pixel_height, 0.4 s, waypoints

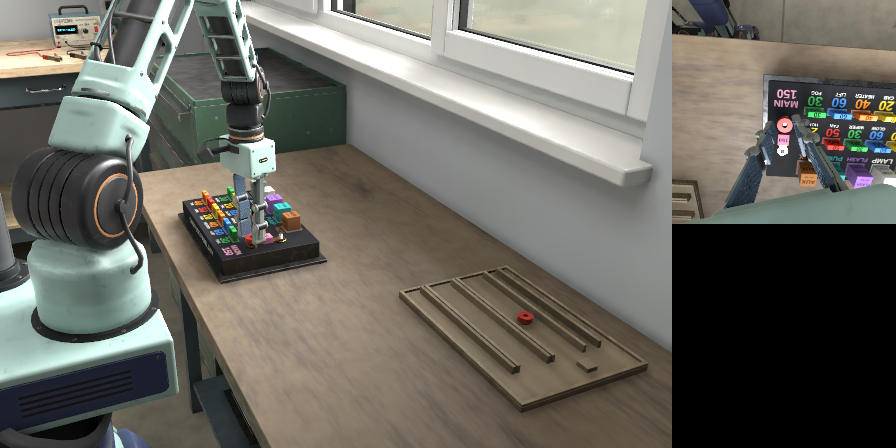R -161 562 1213, 0 100 0, -69 0 72, 31. Base. Camera 645, 0 41 91, 100 0 0

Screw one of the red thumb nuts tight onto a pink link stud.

R250228084500500500469 B500500500
